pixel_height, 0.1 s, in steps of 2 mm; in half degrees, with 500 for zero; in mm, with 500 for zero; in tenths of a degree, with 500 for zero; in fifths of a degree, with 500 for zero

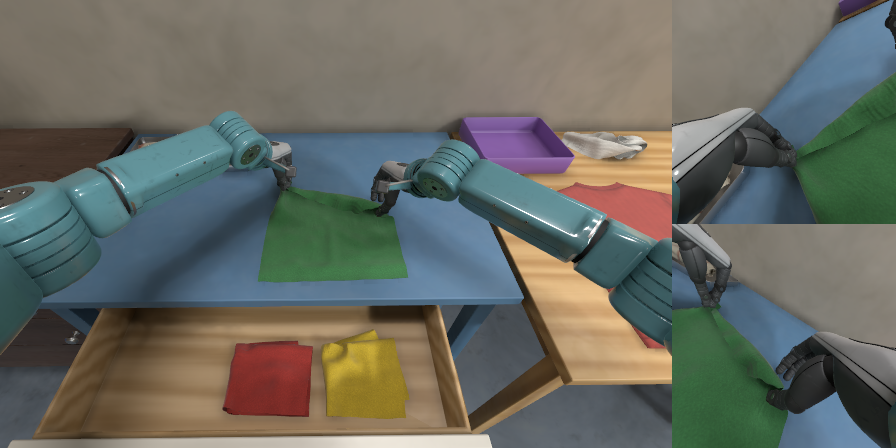R 91 458 486, -27 96 7, -6 -9 99, 27, tips 15 26 124, 21 68 126, 4 68 125. L -118 458 550, 2 100 9, -20 9 -97, 0, tips 15 -44 125, 22 -51 126, 3 -53 126. Base. Head 0 47. Camera 1271, 0 73 68, 100 0 0

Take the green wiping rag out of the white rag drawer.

R378202406500500500499t500500500i500499500m500500500 L283183406t502480493i499511495m502508496 B500500500
